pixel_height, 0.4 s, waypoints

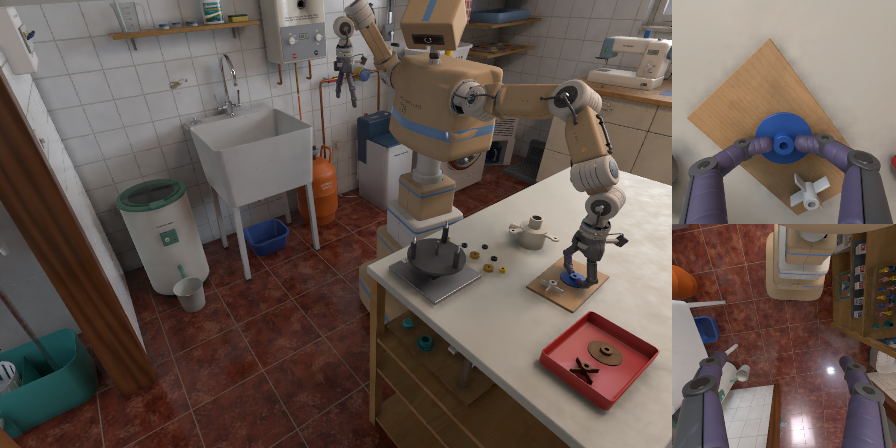R 20 367 1408, 0 100 0, 39 0 -92, 126, tips 0 -74 146, 0 74 147. L 601 691 744, 0 100 0, 1 0 -100, 21, tips 0 19 130, 0 -19 131. Base. Camera 702, -3 55 84, 100 5 0

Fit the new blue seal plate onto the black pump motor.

R345098335 L573277014500500500481t500492495i500515492 B500500500
